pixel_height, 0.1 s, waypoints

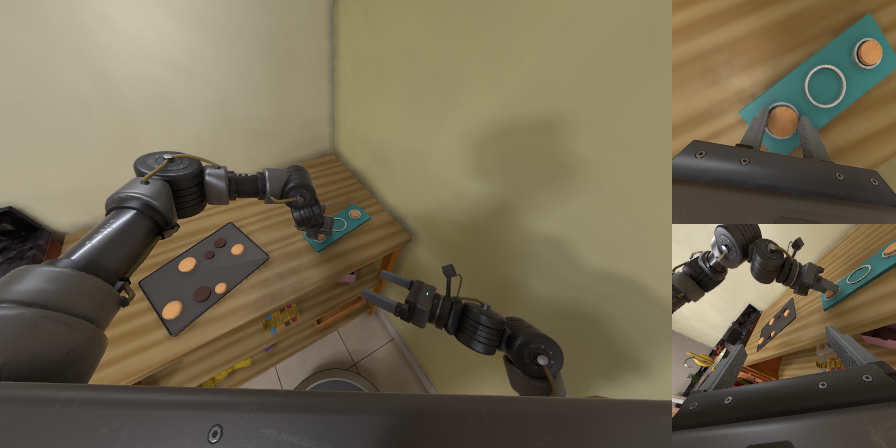R 97 492 224, -85 17 50, 50 57 65, 110. L -56 612 469, 8 92 39, 98 0 -20, 42. Base. Camera 648, 0 77 64, 100 0 0

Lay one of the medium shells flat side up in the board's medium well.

R377283156500500500500 L319231032501500500512 B500500500
